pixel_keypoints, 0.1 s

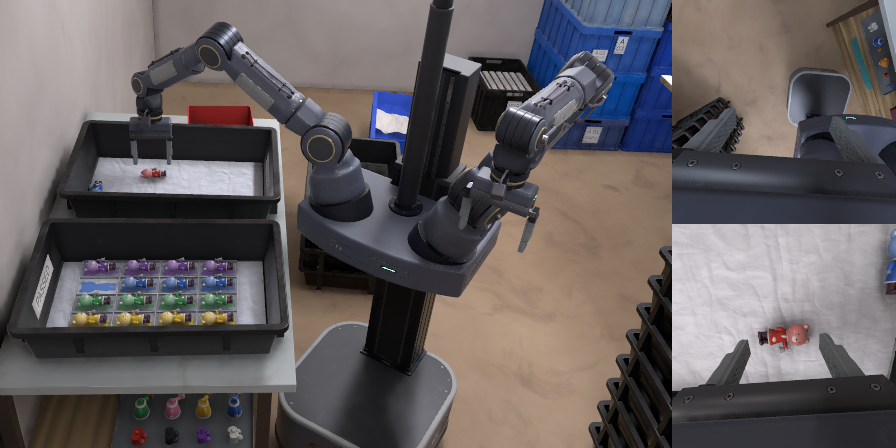R -518 -181 2066, -7 88 47, -98 2 -18, 81. L 299 18 1400, -9 80 59, -86 -36 36, 110. Base. Camera 1184, 9 -80 -59

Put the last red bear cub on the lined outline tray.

R316351505335410505300411504 L669434500623494500687531500 B500500500
